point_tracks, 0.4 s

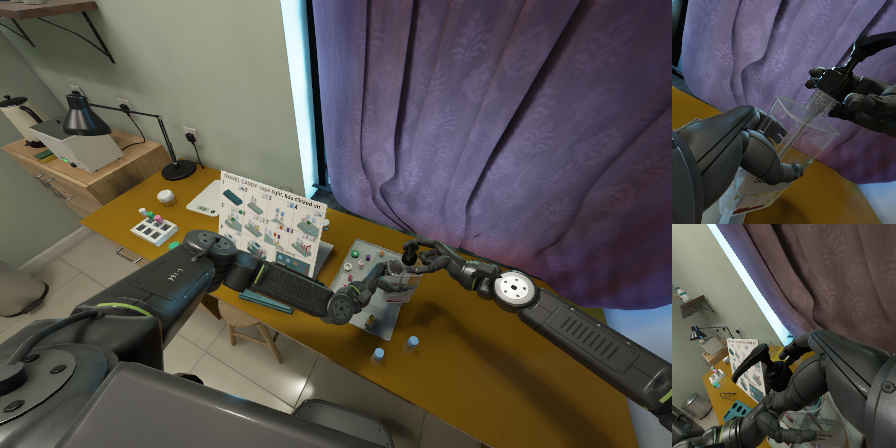R 172 79 561, -93 17 31, 8 -74 67, 50, tips 12 8 105, 20 70 105, 5 71 105, -8 34 55, -18 33 50. L 175 144 629, 97 19 16, -5 78 -63, 43, tips 13 -14 105, 17 -71 107, 3 -70 106, -11 -69 102, -23 -70 92. Base. Head 14 49. Camera 1529, 0 -66 -75
0: (465.1, 249.6, 0.524)
1: (410.4, 269.8, 0.538)
2: (406.8, 244.7, 0.585)
3: (0.012, 0.008, 0.105)
4: (0.020, 0.070, 0.105)
5: (0.005, 0.071, 0.105)
6: (-0.008, 0.034, 0.055)
7: (-0.018, 0.033, 0.050)
10: (358.2, 270.9, 0.609)
11: (403.4, 289.3, 0.609)
12: (400.3, 267.1, 0.648)
13: (0.013, -0.014, 0.105)
14: (0.017, -0.071, 0.107)
15: (0.003, -0.070, 0.106)
16: (-0.011, -0.069, 0.102)
17: (-0.023, -0.070, 0.092)
base: (0.000, 0.000, 0.000)
head: (0.251, 0.849)

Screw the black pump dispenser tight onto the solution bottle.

0: (455.2, 227.2, 0.502)
1: (413.8, 268.8, 0.535)
2: (404.3, 244.3, 0.585)
5: (0.005, 0.071, 0.106)
6: (-0.008, 0.034, 0.056)
7: (-0.018, 0.033, 0.049)
10: (358.1, 270.7, 0.609)
11: (402.9, 286.4, 0.613)
12: (400.6, 269.3, 0.644)
13: (0.015, -0.047, 0.094)
14: (0.017, -0.063, 0.107)
15: (0.004, -0.053, 0.103)
16: (-0.011, -0.065, 0.101)
17: (-0.024, -0.069, 0.092)
head: (0.248, 0.848)
